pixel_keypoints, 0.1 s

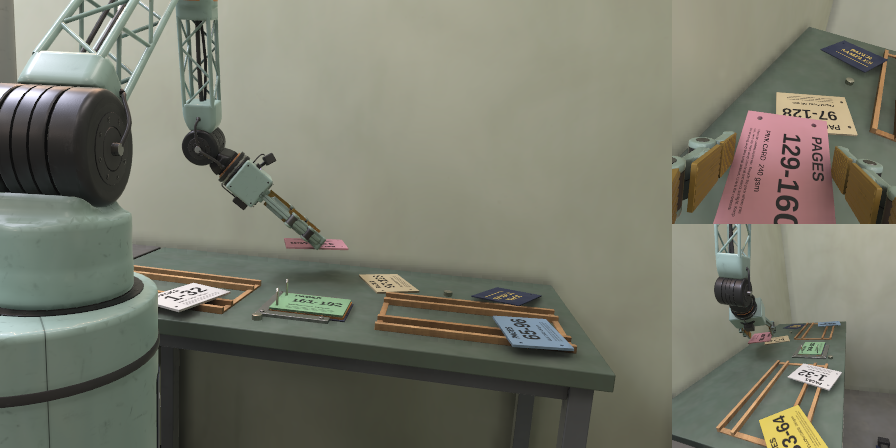R -57 27 1354, 74 63 22, 14 18 -97, 104. Base. Camera 369, 5 -98 -17

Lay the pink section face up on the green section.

R448465494478504500491516510 B500500500
